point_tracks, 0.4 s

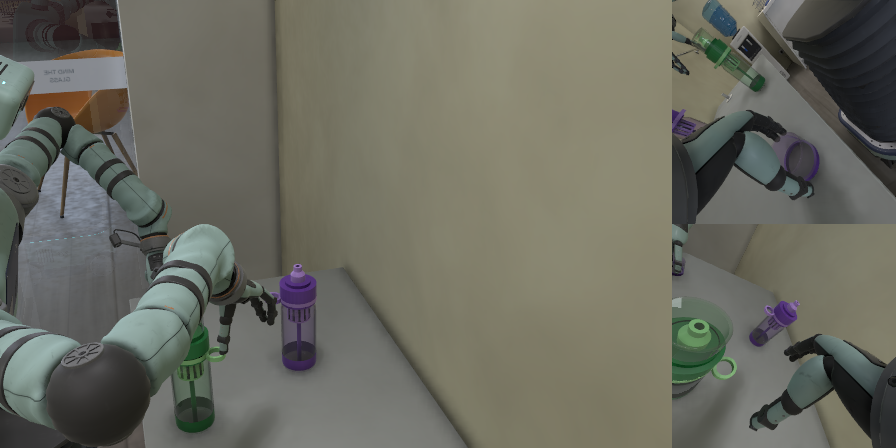R -138 165 1053, -1 90 43, 54 -36 76, 81, tips 13 -10 103, 18 89 104, 4 90 105. L -367 174 1436, -1 91 42, -39 -39 83, 70, tips 12 2 104, 18 -81 105, 3 -80 105. Base. Camera 1606, 1 -90 -43
0: (240.8, 262.3, 1.001)
1: (222.7, 347.6, 1.015)
2: (265.2, 316.2, 1.091)
3: (0.013, -0.010, 0.103)
4: (0.018, 0.089, 0.104)
5: (0.004, 0.090, 0.105)
10: (152.8, 255.5, 1.385)
11: (155.1, 296.1, 1.473)
12: (162.7, 317.5, 1.398)
13: (0.012, 0.002, 0.104)
14: (0.018, -0.081, 0.105)
15: (0.003, -0.080, 0.105)
base: (0.000, 0.000, 0.000)

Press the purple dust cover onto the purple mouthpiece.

3: (0.013, -0.011, 0.103)
5: (0.004, 0.089, 0.105)
10: (152.8, 255.5, 1.385)
11: (156.3, 299.5, 1.461)
12: (161.5, 313.9, 1.410)
13: (0.012, -0.014, 0.104)
14: (0.018, -0.065, 0.105)
15: (0.003, -0.065, 0.105)
